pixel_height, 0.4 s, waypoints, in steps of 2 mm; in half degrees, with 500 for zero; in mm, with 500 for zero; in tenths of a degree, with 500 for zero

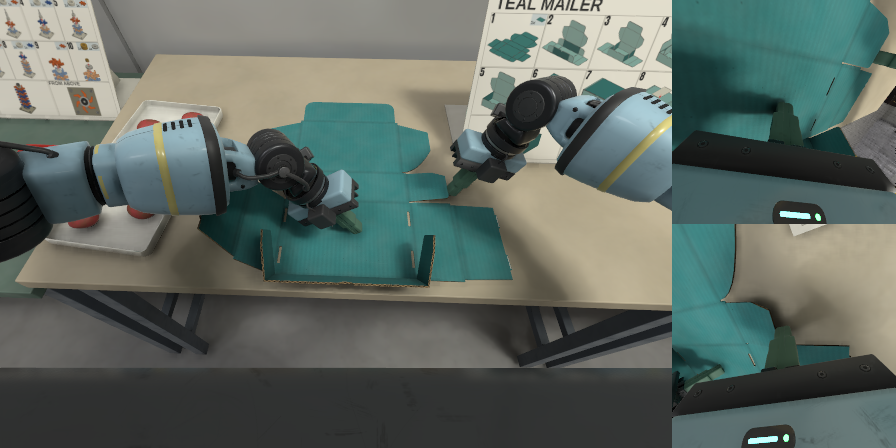R 233 491 402, -30 95 2, 95 30 -4, 0. L 35 498 318, 59 81 -2, 81 -59 -4, 0. Base. Camera 1294, 0 84 54, 100 0 0

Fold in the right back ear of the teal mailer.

R439177415500500519501 L353230390499500502501 B500500500
